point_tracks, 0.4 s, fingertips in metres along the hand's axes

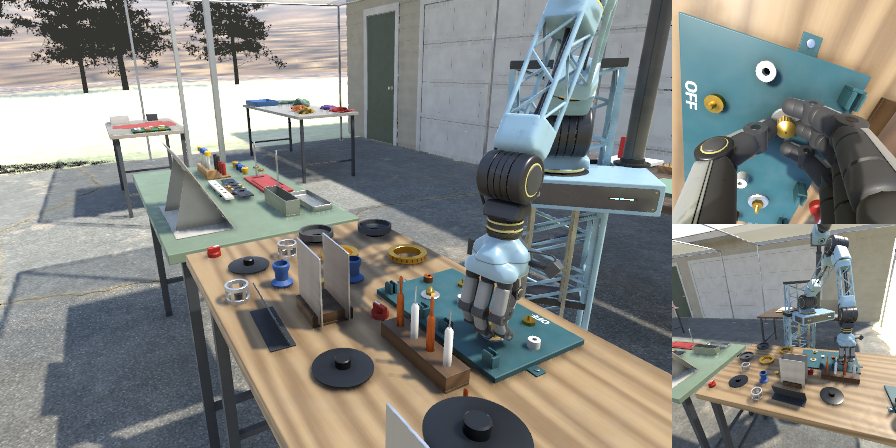R 294 183 842, 2 94 33, -75 23 -62, 17, tips 0 -19 175, 30 6 174, 0 22 179, -30 7 174. Base. Camera 1362, -3 -94 -33
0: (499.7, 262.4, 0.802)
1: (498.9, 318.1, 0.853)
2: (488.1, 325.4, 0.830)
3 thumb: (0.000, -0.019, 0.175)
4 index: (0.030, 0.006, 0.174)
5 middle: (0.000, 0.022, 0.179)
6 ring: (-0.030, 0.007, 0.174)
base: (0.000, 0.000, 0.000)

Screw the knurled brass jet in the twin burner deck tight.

0: (499.3, 263.1, 0.801)
1: (499.3, 322.8, 0.839)
2: (486.8, 322.1, 0.842)
3 thumb: (0.000, 0.000, 0.167)
4 index: (0.030, 0.005, 0.173)
5 middle: (0.000, 0.005, 0.173)
6 ring: (-0.030, 0.006, 0.173)
